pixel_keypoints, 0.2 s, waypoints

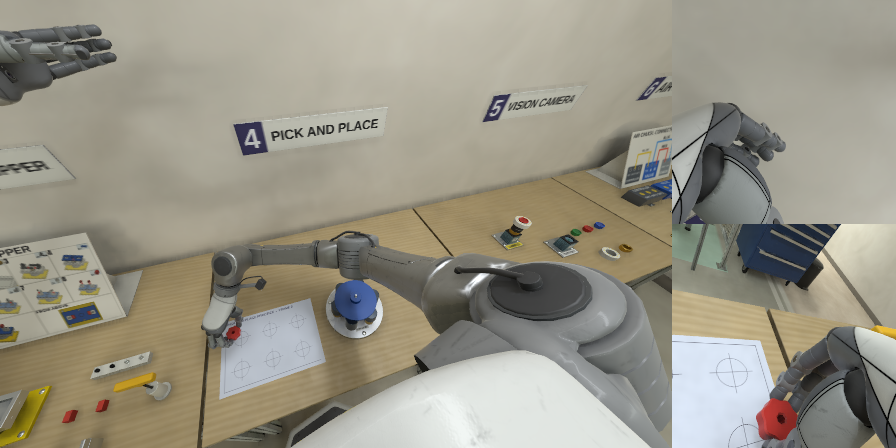R -303 319 658, 0 71 71, -41 65 -64, 32, tips 14 26 134, 26 74 136, 6 74 135, -11 45 61. L -381 -277 340, 90 -37 24, 43 63 -64, 104, tips 9 10 133, 25 -112 135, 7 -113 135, -11 -113 131. Camera 761, 0 -70 -71

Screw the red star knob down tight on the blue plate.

R381635497401651490391669505t502528492i498486496m500487495r500501499 L153250501238235502260221501
